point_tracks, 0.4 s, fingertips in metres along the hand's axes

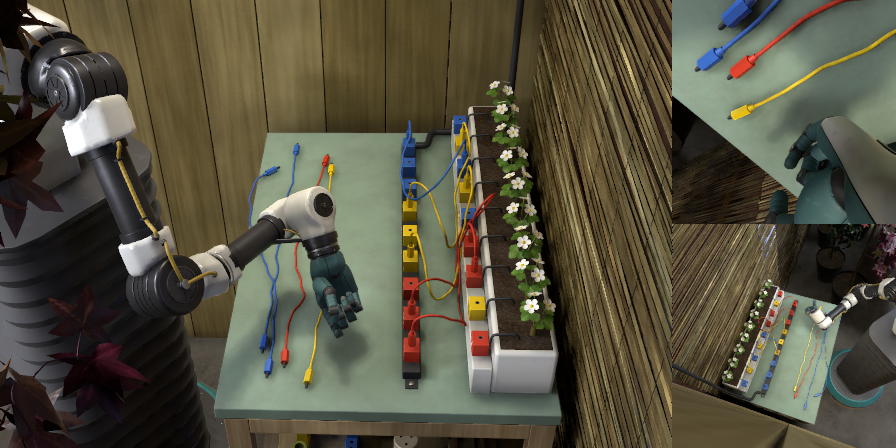R 6 186 1554, 27 76 -59, 11 59 80, 13, tips 17 27 107, 17 67 108, 6 43 74, -10 41 66, -22 39 60. Base. Camera 1242, -4 -76 -65
0: (320.1, 275.2, 1.625)
1: (337.2, 325.1, 1.541)
2: (339.2, 334.2, 1.568)
3 thumb: (0.017, 0.027, 0.107)
4 index: (0.017, 0.067, 0.108)
5 middle: (0.006, 0.043, 0.074)
6 ring: (-0.010, 0.041, 0.066)
7 little: (-0.022, 0.039, 0.060)
base: (0.000, 0.000, 0.000)

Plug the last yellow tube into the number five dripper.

0: (312.2, 273.7, 1.606)
1: (332.0, 332.8, 1.547)
2: (325.0, 339.3, 1.573)
3 thumb: (0.017, 0.027, 0.106)
6 ring: (-0.010, 0.041, 0.065)
